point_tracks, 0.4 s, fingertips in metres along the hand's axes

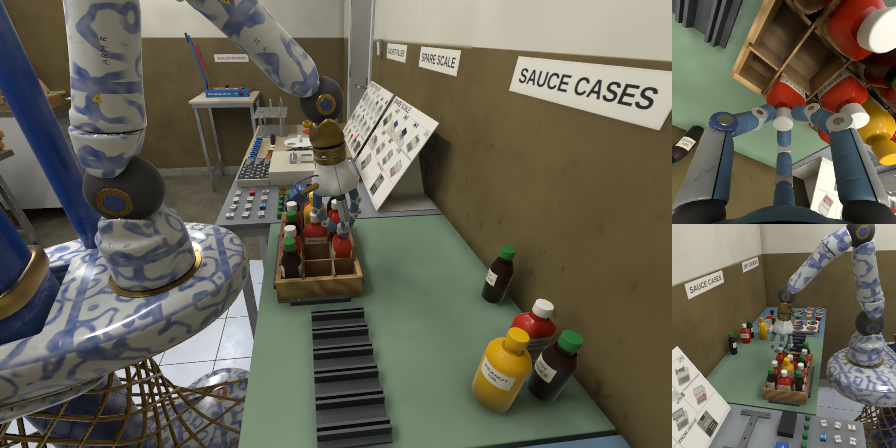R 12 5 640, 14 83 55, -23 -51 83, 22, tips 0 -20 146, 16 9 146, -16 10 147. Base. Camera 465, 0 -85 -53
0: (332.4, 172.7, 0.575)
1: (343.5, 230.4, 0.623)
2: (338.5, 220.2, 0.658)
3 thumb: (0.000, -0.020, 0.146)
4 index: (0.016, 0.009, 0.146)
5 middle: (-0.016, 0.010, 0.147)
base: (0.000, 0.000, 0.000)

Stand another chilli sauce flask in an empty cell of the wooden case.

0: (337.9, 159.9, 0.554)
1: (350.2, 222.8, 0.595)
2: (342.8, 208.8, 0.643)
3 thumb: (0.000, -0.026, 0.146)
4 index: (0.025, 0.014, 0.146)
5 middle: (-0.024, 0.013, 0.147)
